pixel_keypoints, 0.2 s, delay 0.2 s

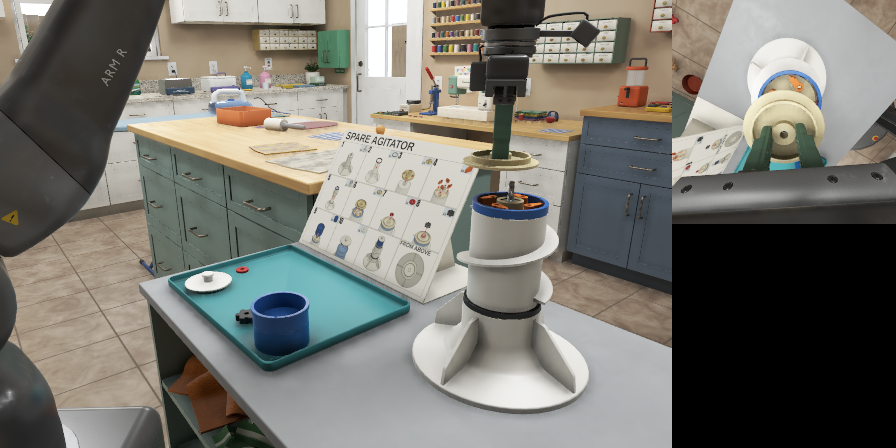R 220 -99 686, 2 95 32, -31 31 -90, 26. Base. Camera 437, -2 -95 -31

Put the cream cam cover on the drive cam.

R684259484676397480676405487 B500500500
